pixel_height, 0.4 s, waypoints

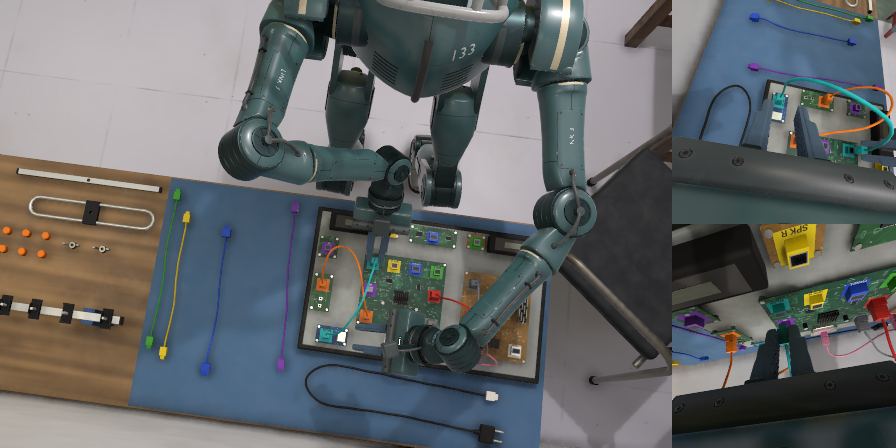R 91 1349 222, -10 71 -69, 99 -1 -15, 13. L 58 1262 52, -73 68 11, 15 0 99, 26. Base. Camera 1420, 1 98 21, 100 -1 0

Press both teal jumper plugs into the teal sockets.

R374255057500500501487 L361337159 B500500500
